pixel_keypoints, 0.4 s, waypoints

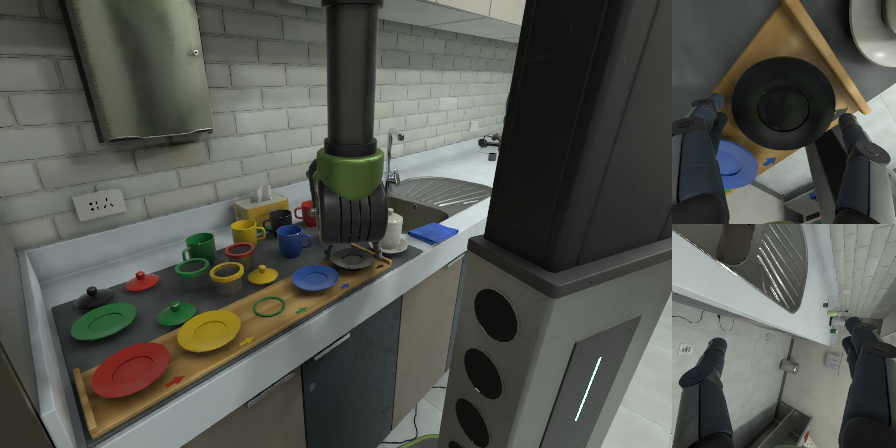R 513 -204 1050, 18 15 97, 10 -99 14, 126, tips 0 -75 146, 12 74 147, -12 74 147. L 47 83 908, 1 92 39, 100 3 -9, 126, tips 0 72 146, 12 -72 147, -12 -72 147. Base. Camera 482, -1 -92 -39

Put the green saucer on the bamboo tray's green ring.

R672381500i500500500m500500500 L496470425522538439471517472t500502500i500498500m500498500 B500500500
